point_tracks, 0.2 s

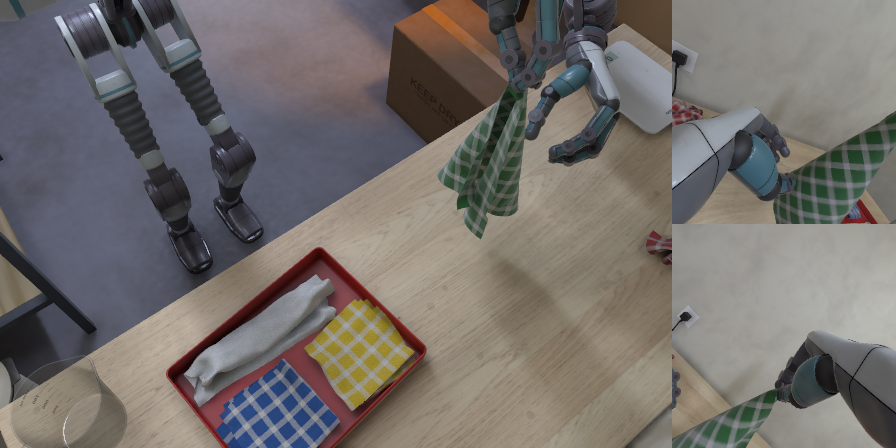R 221 -176 682, 16 89 42, 63 23 -74, 0, tips 20 51 154, 30 64 155, 7 62 153. L 325 -129 897, -70 71 6, -64 -66 39, 28, tips 21 -34 153, 30 -82 154, 6 -83 154. Base. Camera 1790, 0 -50 -87
0: (520.3, -38.3, 0.633)
1: (516.2, 72.2, 0.690)
2: (531.1, 72.8, 0.675)
3: (0.020, 0.051, 0.154)
4: (0.030, 0.064, 0.155)
5: (0.007, 0.062, 0.153)
10: (602.8, 82.2, 0.890)
11: (534.0, 129.6, 0.907)
12: (558.3, 148.5, 0.888)
13: (0.021, -0.034, 0.153)
14: (0.030, -0.082, 0.154)
15: (0.006, -0.083, 0.154)
base: (0.000, 0.000, 0.000)

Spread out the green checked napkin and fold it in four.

3: (0.026, 0.087, 0.137)
4: (0.028, 0.039, 0.144)
5: (0.007, 0.053, 0.149)
10: (602.7, 82.2, 0.890)
11: (534.0, 129.6, 0.907)
12: (558.3, 148.4, 0.888)
15: (0.006, -0.082, 0.154)
